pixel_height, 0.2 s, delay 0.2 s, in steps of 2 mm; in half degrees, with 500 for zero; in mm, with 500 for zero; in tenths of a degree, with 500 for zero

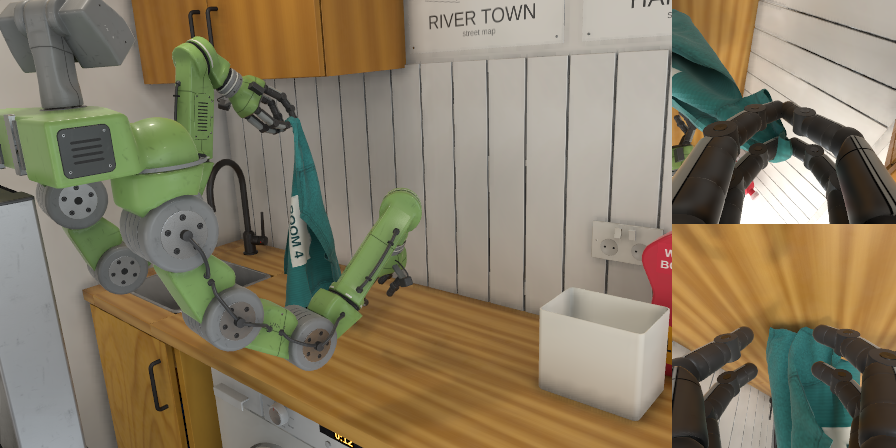R 46 506 1261, -23 84 50, -86 6 -50, 49, tips 18 -33 147, 18 33 147, -18 33 147, -18 -33 147. L -128 141 1424, 65 61 45, 26 -74 63, 0, tips 18 3 147, 18 -6 149, -18 -5 148, -18 10 148. Base. Camera 1567, -2 27 96, 100 8 0

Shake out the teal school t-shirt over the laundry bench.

R363291525486493489499t500500500i500500500m500501500r500500500 L275137694509507508501t500473483i500540472m500537474r500462475 B500500500
